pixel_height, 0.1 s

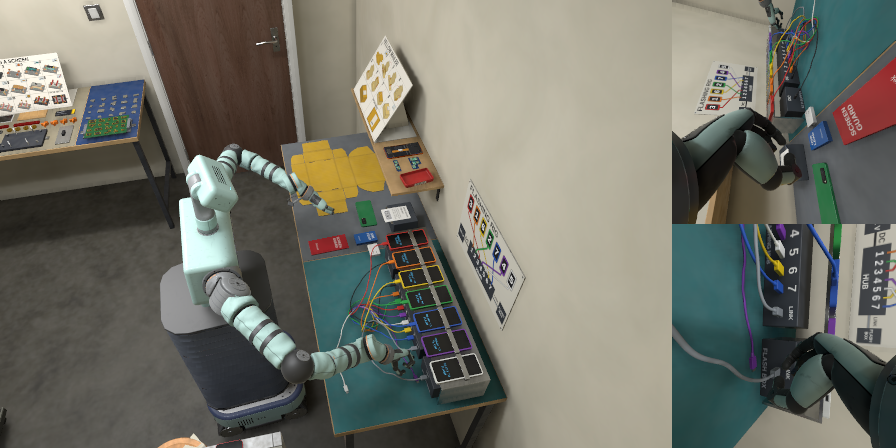R 189 1563 723, 38 80 -46, 76 0 65, 5, tips 15 27 91, 15 52 91, 5 36 63. L -75 1490 1406, 53 81 27, -64 17 75, 7, tips 15 -25 90, 15 -54 91, 6 -37 62. Base. Camera 1635, -3 75 67, 100 3 0

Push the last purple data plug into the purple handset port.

R412374047500506499499t500500500i500499500m500501500 L329210144500500500501t501500500i500500500m500500500
